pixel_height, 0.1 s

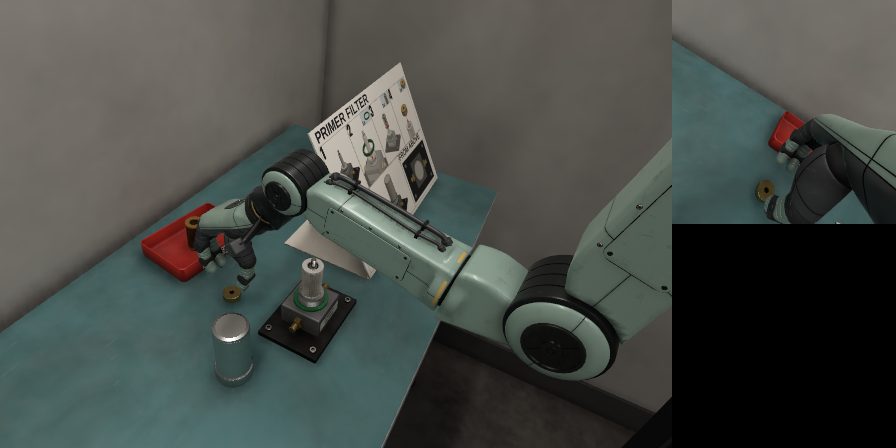R -132 568 559, -1 100 0, -79 0 62, 46, tips 20 24 149, 31 89 150, 8 89 150, -14 48 80. Camera 636, 5 63 78, 100 -9 0

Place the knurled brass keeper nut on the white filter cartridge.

R229280045500500500499t500500500m500500500r500500500
